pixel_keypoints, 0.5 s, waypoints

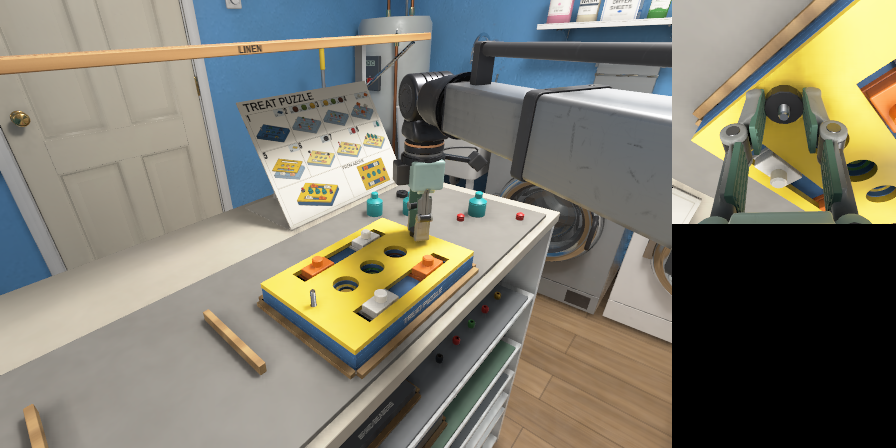R 150 6 663, 4 88 47, 11 46 -88, 28. Camera 387, -4 -89 -46

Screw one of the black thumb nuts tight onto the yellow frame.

R585410501590500481571509521
